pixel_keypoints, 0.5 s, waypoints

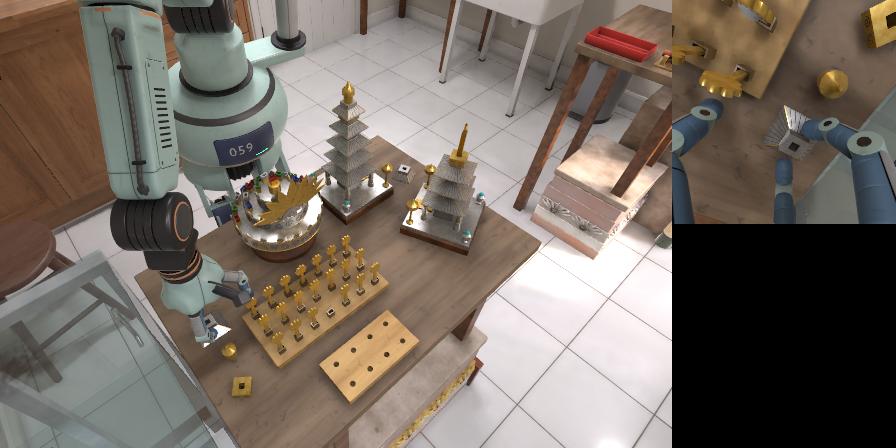R -210 157 699, 5 64 77, -79 50 -36, 68, tips 0 -70 146, 24 14 147, -25 14 147. Base. Camera 655, -3 -65 -76

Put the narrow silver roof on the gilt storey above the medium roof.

R353580500397616498355656502t500500500i494496501m506496501
